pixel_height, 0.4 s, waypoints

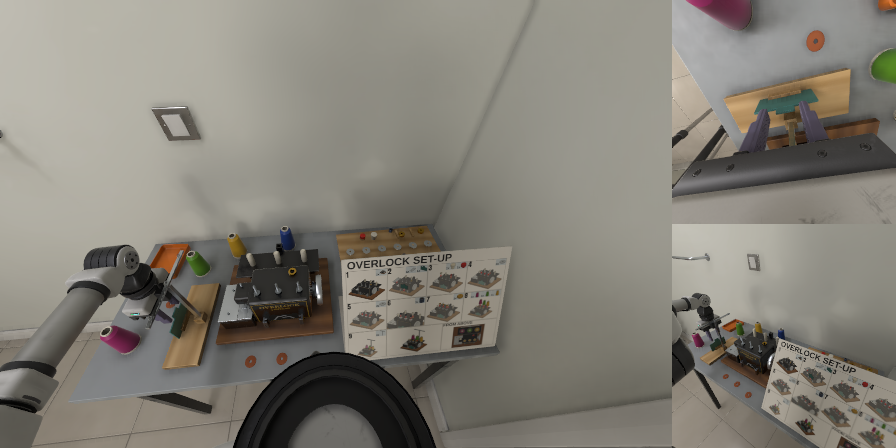R -448 616 269, 0 100 0, -9 0 100, 42. Base. Camera 715, 0 72 69, 100 0 0

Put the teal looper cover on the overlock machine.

R170310093500500501500 B500500500
